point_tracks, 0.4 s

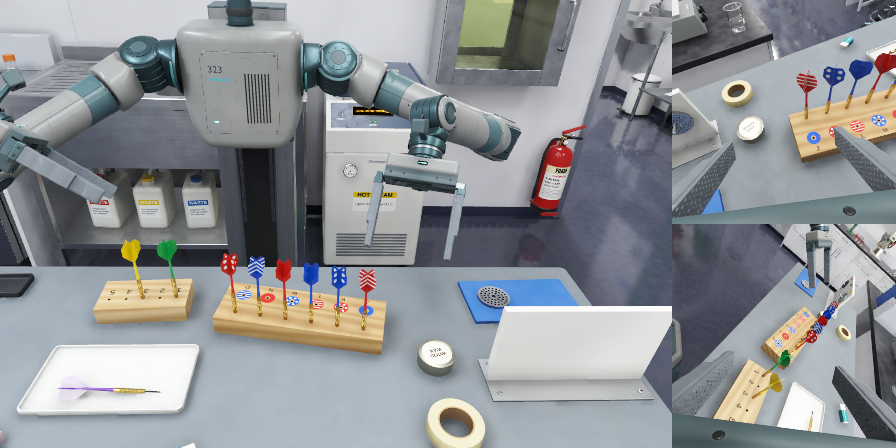R -387 -53 773, 80 52 32, 31 11 -95, 128. L 126 41 827, -22 95 -22, -96 -17 22, 128. Camera 616, 3 -85 -53
0: (27.8, 149.5, 0.735)
1: (107.5, 188.9, 0.843)
2: (92.3, 192.8, 0.703)
10: (418.6, 183.0, 0.854)
11: (365.6, 238.8, 0.843)
12: (448.9, 253.9, 0.810)

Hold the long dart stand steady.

0: (27.6, 149.5, 0.736)
1: (107.3, 188.9, 0.844)
2: (92.1, 192.6, 0.704)
10: (392.4, 195.5, 0.839)
11: (340.4, 254.3, 0.824)
12: (424.9, 267.8, 0.803)
